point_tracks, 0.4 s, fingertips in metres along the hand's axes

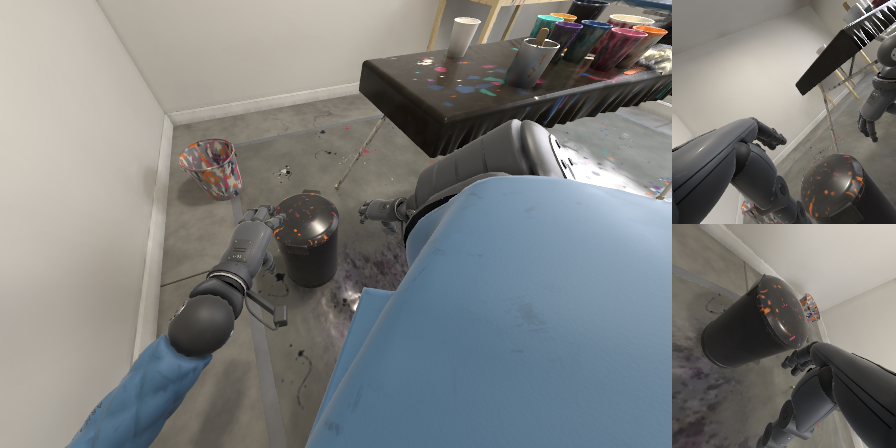R 140 0 734, 20 33 92, -88 -35 32, 94, tips 17 -8 123, 29 102 125, 6 102 125, -18 102 121. L -134 36 482, 5 6 100, -8 100 -6, 96, tips 17 13 122, 29 -101 125, 6 -107 125, -18 -107 121. Camera 985, 0 -61 -79
0: (376.6, 208.9, 0.623)
1: (394.4, 229.3, 0.716)
2: (361.7, 217.2, 0.752)
3 thumb: (0.017, -0.008, 0.123)
4 index: (0.029, 0.102, 0.125)
5 middle: (0.006, 0.102, 0.125)
6 ring: (-0.018, 0.102, 0.121)
10: (248.5, 241.0, 0.362)
11: (270.1, 267.1, 0.478)
12: (275.2, 213.1, 0.485)
13 thumb: (0.017, 0.013, 0.122)
14 index: (0.029, -0.101, 0.125)
15 middle: (0.006, -0.107, 0.125)
16 ring: (-0.018, -0.107, 0.121)

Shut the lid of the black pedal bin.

0: (376.4, 209.4, 0.625)
1: (394.2, 229.7, 0.717)
2: (361.6, 217.6, 0.753)
3 thumb: (0.017, -0.009, 0.123)
10: (248.6, 241.0, 0.362)
11: (270.2, 266.9, 0.479)
12: (275.2, 213.3, 0.485)
14 index: (0.029, -0.105, 0.123)
